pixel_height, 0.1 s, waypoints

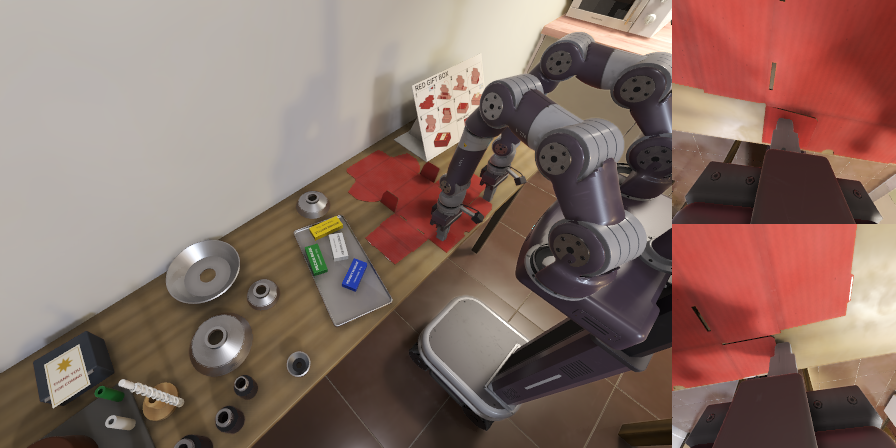R 550 830 760, 10 99 -10, 76 -1 65, 0. L 341 824 582, 7 99 -11, 75 2 66, 0. Base. Camera 844, -1 79 61, 100 1 0

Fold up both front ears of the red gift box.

R486195018493500495500 L440236014499500498501 B500500500
